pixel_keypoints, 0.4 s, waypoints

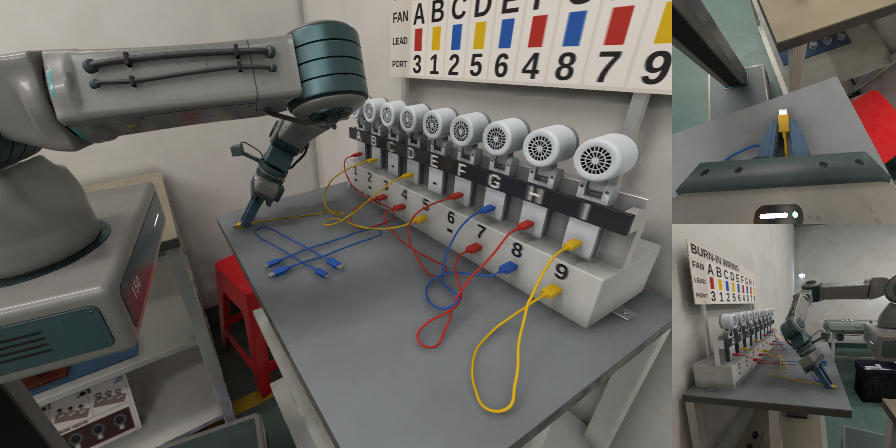R -215 -10 818, -50 82 29, -22 -44 87, 16. Camera 1173, -7 -88 -46

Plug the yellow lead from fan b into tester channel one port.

R431420491409487500409482484
